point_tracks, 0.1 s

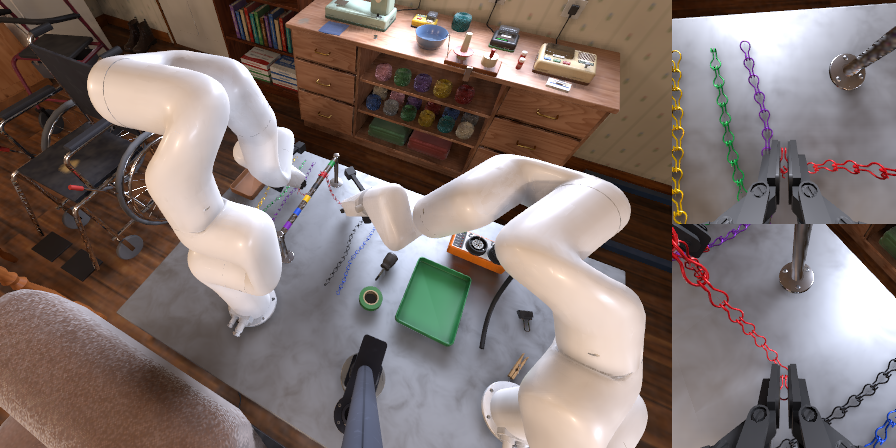R 50 -59 935, -29 -2 96, 88 -40 26, 7. L -122 -136 984, 37 16 92, 80 45 -40, 6. Camera 795, 0 -54 -84
0: (366.4, 201.9, 0.820)
1: (347.5, 205.5, 0.931)
2: (355.0, 202.3, 0.938)
10: (277.9, 169.5, 0.874)
11: (300.8, 183.0, 0.979)
12: (294.7, 179.9, 0.989)

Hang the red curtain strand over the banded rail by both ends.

0: (366.4, 201.6, 0.819)
1: (341.9, 207.8, 0.925)
2: (360.5, 199.5, 0.942)
10: (277.8, 169.2, 0.873)
11: (305.4, 185.2, 0.969)
12: (290.1, 177.2, 0.996)
